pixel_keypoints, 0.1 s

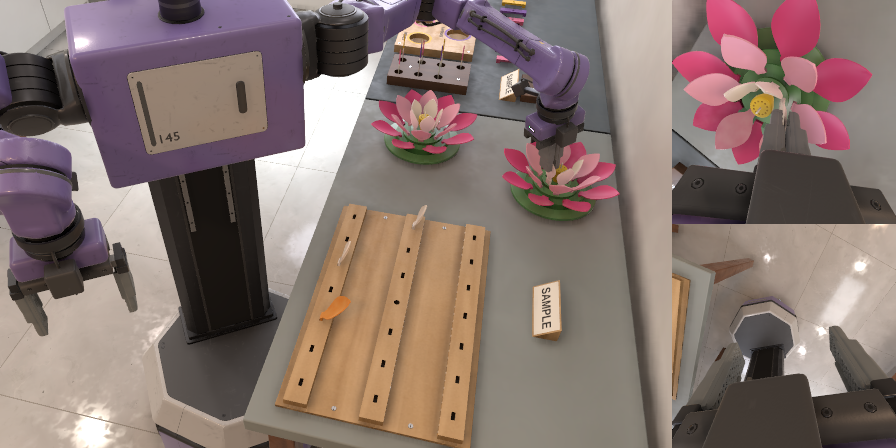R -304 104 753, -1 71 70, -94 24 -25, 94. L 415 -120 1198, 17 64 75, -91 39 -13, 5. Base. Camera 840, 1 -71 -70

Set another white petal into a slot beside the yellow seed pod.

R221524500 L716340505705414505715409504 B500500500
